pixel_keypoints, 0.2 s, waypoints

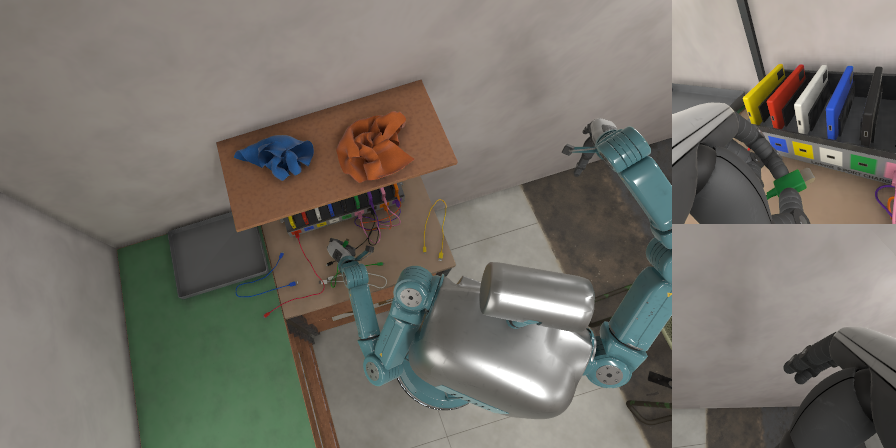R 599 -177 1066, 9 33 94, 38 -88 27, 96, tips 15 -12 123, 21 106 124, 4 106 125. L 33 74 1560, 31 -14 94, 88 42 -22, 4, tips 18 -33 106, 19 -59 108, 6 -45 63. Base. Camera 1653, -9 -33 -94

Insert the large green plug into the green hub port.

R769350500 L503535525510524526506524524t501493496i501508496m500500500 B500500500
